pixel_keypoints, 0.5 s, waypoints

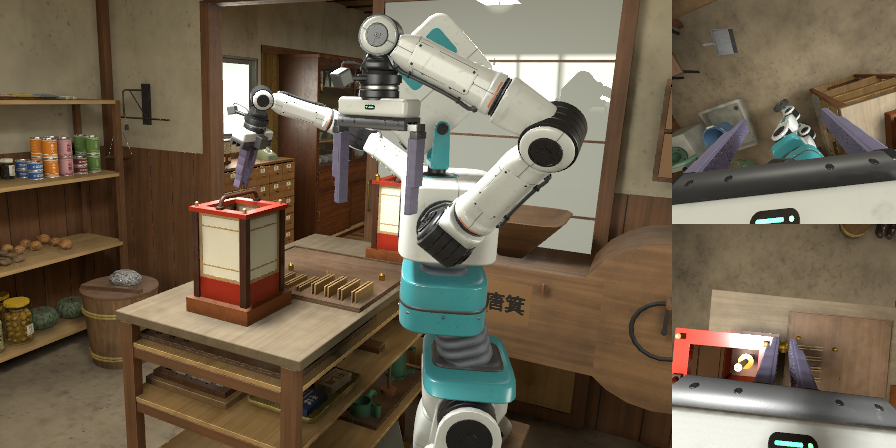R -279 -121 1727, -28 89 36, 52 -18 83, 17. L 63 -38 965, -3 97 22, -78 -16 60, 128. Base. Camera 604, 3 -98 -22

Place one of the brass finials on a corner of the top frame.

R408384484396442488400441480 L540354500502455500576474500 B500500500
